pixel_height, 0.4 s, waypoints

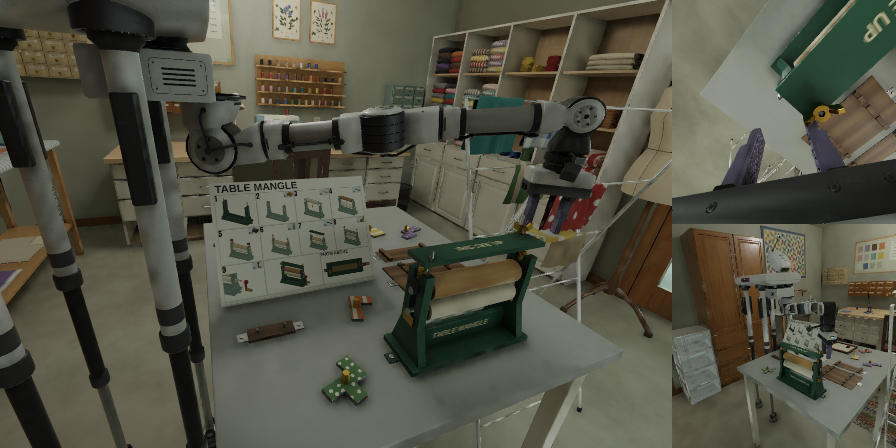R 452 246 624, -1 100 -1, -98 -1 21, 46. Base. Camera 500, 2 39 92, 100 -6 0

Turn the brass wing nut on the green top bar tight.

R545231254500500500499 B500500500
